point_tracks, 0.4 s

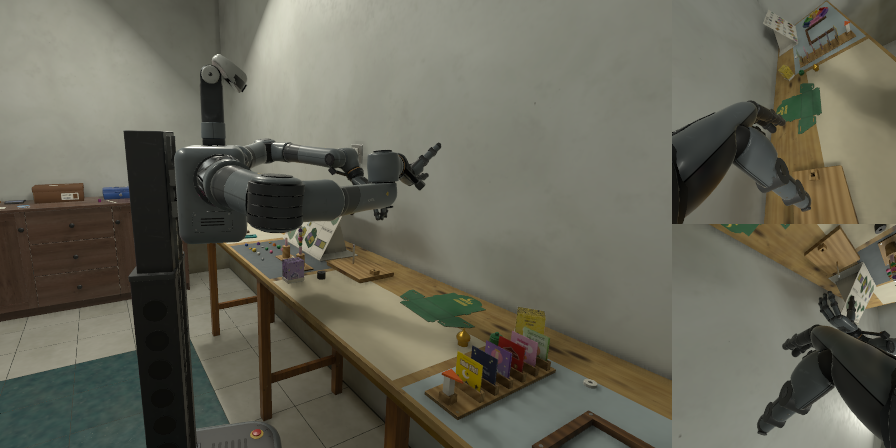R 255 -172 1084, 77 -51 39, -14 46 88, 96, tips 17 -13 122, 29 106 123, 6 107 125, -18 107 121. L 106 -36 1419, -2 98 22, -79 -15 59, 96, tips 17 13 122, 29 -106 123, 6 -107 125, -18 -107 121. Base. Camera 518, 2 -98 -21
0: (396.9, 180.5, 1.038)
1: (435.5, 146.8, 1.033)
2: (420.9, 172.3, 1.135)
3: (0.017, -0.013, 0.122)
4: (0.029, 0.106, 0.123)
5: (0.006, 0.107, 0.125)
6: (-0.018, 0.107, 0.121)
10: (365.9, 179.6, 1.393)
11: (351.5, 210.9, 1.453)
12: (378.5, 215.2, 1.385)
13: (0.017, 0.013, 0.122)
14: (0.029, -0.106, 0.123)
15: (0.006, -0.107, 0.125)
16: (-0.018, -0.107, 0.121)
base: (0.000, 0.000, 0.000)

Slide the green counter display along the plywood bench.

0: (401.0, 175.2, 1.059)
1: (451.9, 171.9, 0.997)
2: (441.0, 175.1, 1.113)
4: (0.029, 0.106, 0.124)
10: (365.8, 179.5, 1.393)
11: (351.3, 210.9, 1.453)
12: (378.4, 215.2, 1.385)
14: (0.030, -0.106, 0.124)
16: (-0.017, -0.107, 0.121)
